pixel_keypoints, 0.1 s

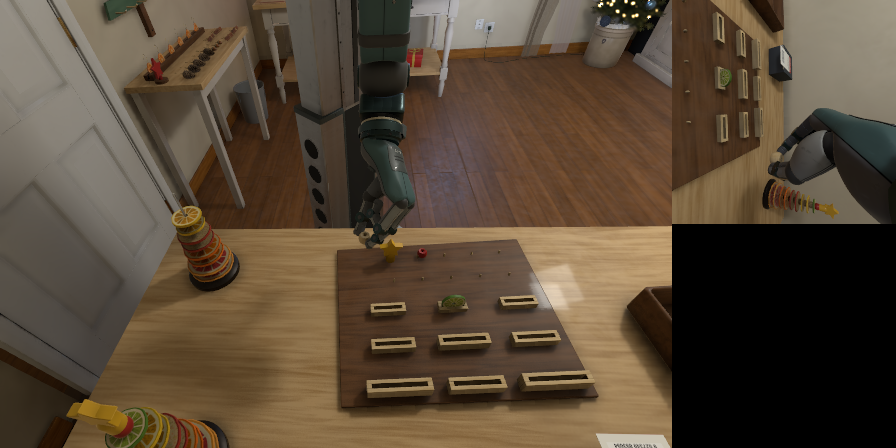R 47 15 519, -44 81 39, 51 59 -63, 6, tips 15 32 125, 15 62 126, 7 44 66. Base. Camera 564, -7 -70 -71

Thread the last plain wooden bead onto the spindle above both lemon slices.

R532395498490486507494498513t500508498i501491498m500500500 B500500500
